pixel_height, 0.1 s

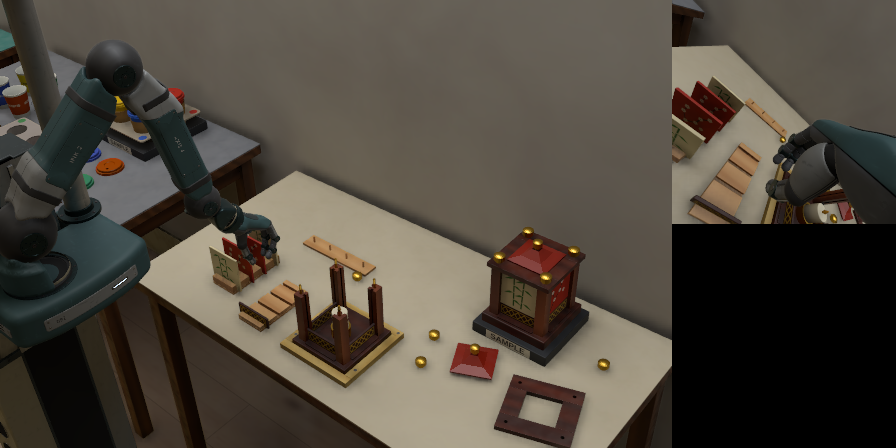R -253 1181 1520, 5 100 -5, 76 0 64, 22, tips 15 28 124, 24 65 126, 6 65 125. Base. Camera 1361, -4 59 81, 100 7 0

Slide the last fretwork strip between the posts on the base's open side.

R253277130494490494497t500502500i499497499m500498500 B500500500
